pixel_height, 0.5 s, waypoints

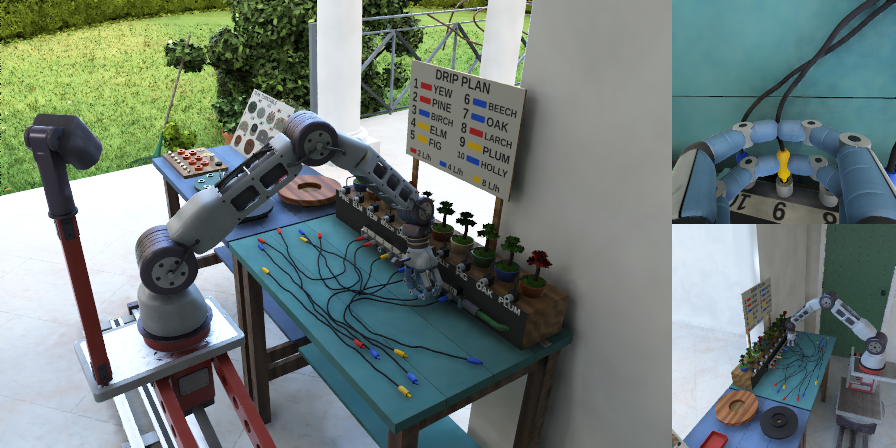R 247 887 1293, 13 97 -20, -49 24 84, 0, tips 19 -12 132, 18 2 131, -18 10 131, -18 -11 132. Base. Camera 915, 0 46 89, 100 0 0

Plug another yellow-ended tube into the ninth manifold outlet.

R426294029500500500500t500517487i500476481m500475481r500527481 B500500500
